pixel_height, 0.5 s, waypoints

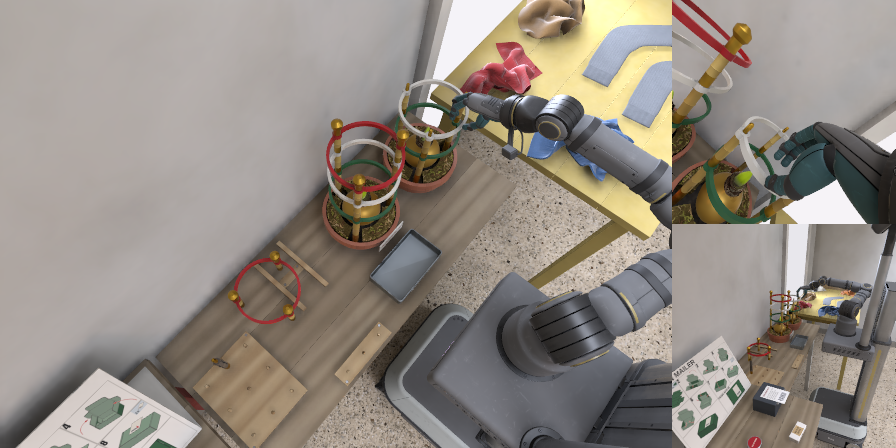R 255 825 583, -26 94 20, -69 -33 65, 21, tips 13 23 105, 19 56 105, 5 57 105. Base. Camera 1106, -1 92 39, 100 2 0

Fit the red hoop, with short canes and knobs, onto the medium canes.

R397088405519499500515t500492500i501508500m500508501 B500500500
